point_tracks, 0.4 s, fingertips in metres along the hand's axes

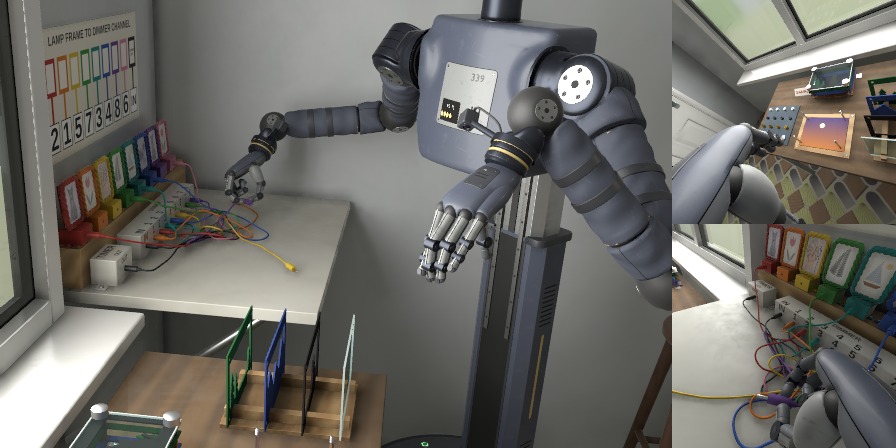R -213 -44 1804, 16 98 -13, -91 10 -40, 1, tips 17 35 106, 19 56 108, 6 45 63, -10 43 56, -22 42 51. L 166 49 1029, -5 94 34, 79 -17 59, 96, tips 15 12 123, 21 -106 124, 4 -106 125, -13 -107 122, -28 -104 102. Base. Camera 646, 5 -94 -34
0: (238.7, 155.7, 1.820)
1: (250.1, 204.0, 1.808)
2: (241.8, 204.8, 1.800)
3 thumb: (0.017, 0.035, 0.106)
4 index: (0.019, 0.056, 0.108)
5 middle: (0.006, 0.045, 0.063)
6 ring: (-0.010, 0.043, 0.056)
7 little: (-0.022, 0.042, 0.051)
10: (466.1, 174.0, 0.989)
11: (485.3, 250.6, 1.063)
12: (425.9, 267.5, 0.995)
13 thumb: (0.015, 0.012, 0.123)
14 index: (0.021, -0.106, 0.124)
15 middle: (0.004, -0.106, 0.125)
16 ring: (-0.013, -0.107, 0.122)
17 little: (-0.028, -0.104, 0.102)
base: (0.000, 0.000, 0.000)

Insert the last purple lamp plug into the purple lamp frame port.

0: (238.4, 148.0, 1.852)
1: (236.4, 196.1, 1.832)
2: (228.4, 195.4, 1.834)
3 thumb: (0.018, 0.044, 0.102)
4 index: (0.021, 0.048, 0.103)
7 little: (-0.022, 0.042, 0.050)
10: (466.0, 174.2, 0.989)
11: (485.3, 250.8, 1.063)
12: (425.8, 267.7, 0.995)
